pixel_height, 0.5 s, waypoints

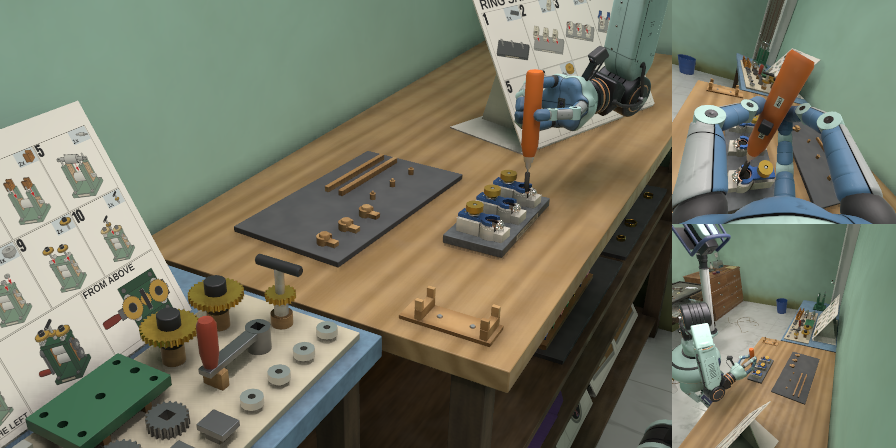R 279 420 1180, -78 -7 -62, -62 10 78, 12, tips 0 -31 146, 6 3 143, -3 4 144. Base. Camera 584, -1 46 89, 100 2 0

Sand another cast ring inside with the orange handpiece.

R524110164499501503514t500532484i469482470m532480466 B500500500
